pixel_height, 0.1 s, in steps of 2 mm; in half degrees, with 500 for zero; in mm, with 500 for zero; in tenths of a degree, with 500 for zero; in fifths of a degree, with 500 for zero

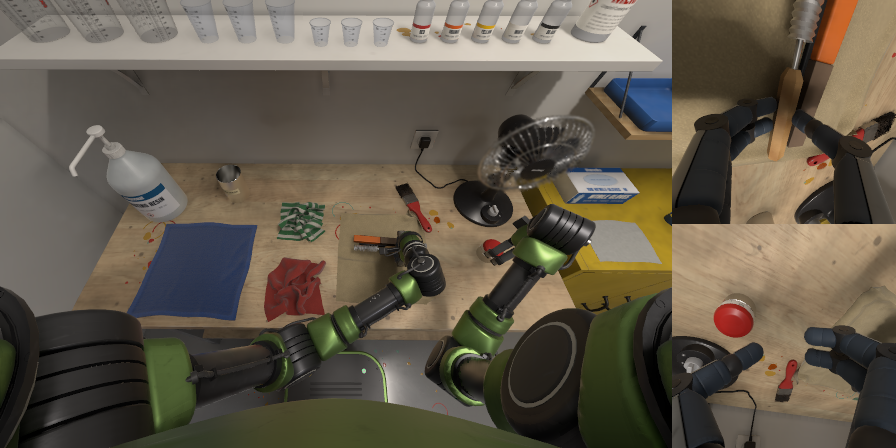R 442 635 305, -14 98 10, -84 -6 -55, 37, tips 0 -27 129, 12 26 130, -12 26 131. L 202 740 363, -1 92 39, -5 -39 92, 15, tips 0 16 145, 12 -15 146, -12 -18 146. Base. Head 0 58. Camera 1677, 0 85 53, 100 0 0

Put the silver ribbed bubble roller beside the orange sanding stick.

R497251521500501500499t500500500i500500500m500501500 L398249468500500500485t500483493i500515494m500514495 B500500500
